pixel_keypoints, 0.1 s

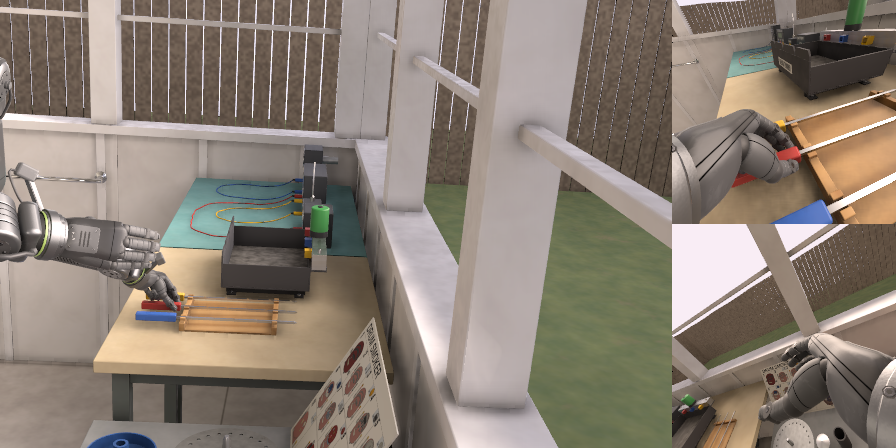R -296 17 1109, 18 8 98, 97 13 -19, 64, tips 13 1 105, 18 78 106, 3 78 105, -10 78 102, -23 79 90. L -376 187 1810, 49 83 28, 5 29 -96, 11, tips 13 -27 104, 19 -51 105, 6 -51 105, -8 -34 48, -18 -34 43. Base. Camera 753, 7 -95 -29

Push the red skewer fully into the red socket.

R251508500264511501321522500t500500500i500500500m500500500r500500500l500500500 L310542498338607501339602495t503474488i498512496m499511495r499499499l500499499 B500500500
